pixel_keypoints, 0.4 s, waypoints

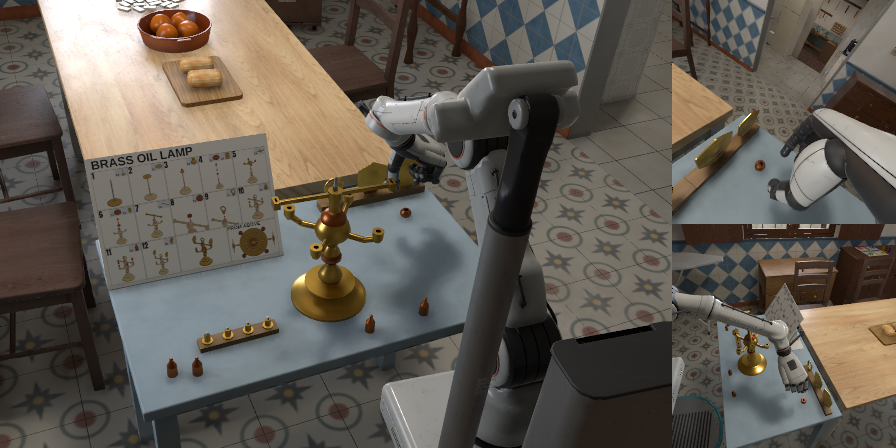R 177 -105 1915, -15 69 71, 84 -29 46, 27, tips 21 33 176, 22 101 178, 9 62 105, -14 57 94, -30 56 84. Camera 1975, 5 -79 -62

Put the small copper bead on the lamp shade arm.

R580415544562469542579461543t499500500i499499500m500500500r500500499l500500500
